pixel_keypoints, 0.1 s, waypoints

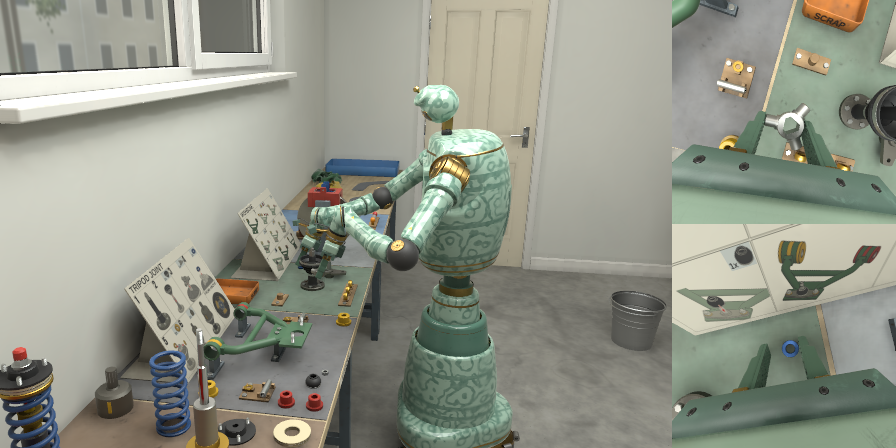R -146 149 2285, -43 85 32, 17 -28 95, 40. L -52 159 1892, -38 87 31, 10 -29 95, 50. Base. Camera 838, 0 -96 -29

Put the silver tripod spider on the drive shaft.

R475516500 L497509518486549518481557526 B500500500
